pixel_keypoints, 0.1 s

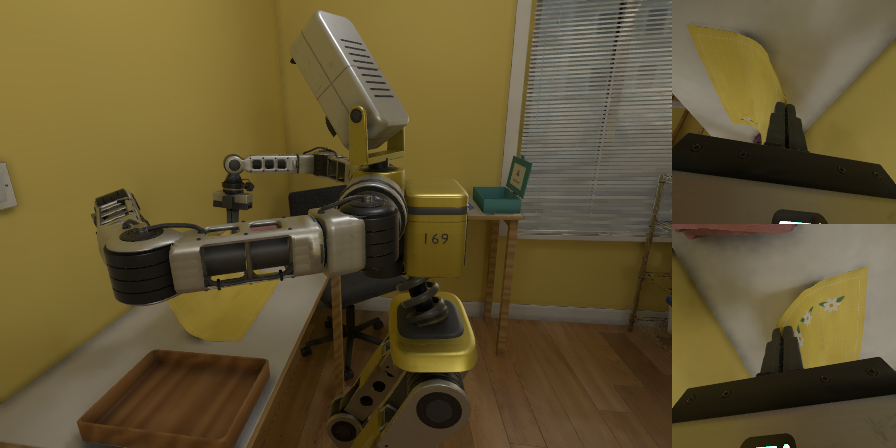R -330 19 1199, -8 97 22, 98 11 -14, 2. L -397 118 841, 3 70 71, -98 -11 15, 1. Base. Camera 1302, -4 -96 -29

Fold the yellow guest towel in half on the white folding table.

R393456504388510504398512503 L297528507316581505321582506 B500500500
